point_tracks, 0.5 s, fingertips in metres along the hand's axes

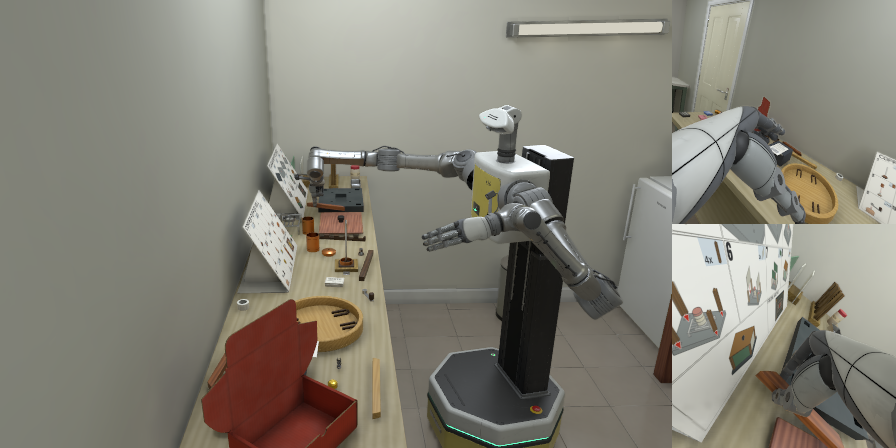R -99 -101 2677, 2 93 37, 5 -37 93, 6, tips 16 35 134, 17 66 135, 7 48 68, -11 46 60. L 289 40 1613, -77 35 53, 55 -4 83, 104, tips 9 10 133, 25 -112 135, 6 -113 135, -11 -113 131. Base. Camera 948, -2 -93 -37
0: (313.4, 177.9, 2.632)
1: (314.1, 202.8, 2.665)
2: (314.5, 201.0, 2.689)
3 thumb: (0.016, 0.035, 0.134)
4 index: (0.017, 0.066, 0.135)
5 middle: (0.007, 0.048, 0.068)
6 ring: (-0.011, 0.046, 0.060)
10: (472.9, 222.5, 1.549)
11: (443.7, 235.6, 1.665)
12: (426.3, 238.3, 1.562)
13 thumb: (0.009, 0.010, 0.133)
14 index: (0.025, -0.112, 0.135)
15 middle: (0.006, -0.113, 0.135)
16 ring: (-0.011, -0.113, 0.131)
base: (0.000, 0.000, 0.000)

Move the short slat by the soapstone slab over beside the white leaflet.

0: (313.5, 170.2, 2.607)
1: (314.2, 195.2, 2.642)
2: (314.6, 193.9, 2.661)
3 thumb: (0.023, 0.060, 0.125)
4 index: (0.021, 0.044, 0.126)
10: (473.1, 222.6, 1.549)
11: (443.9, 235.8, 1.664)
12: (426.5, 238.4, 1.561)
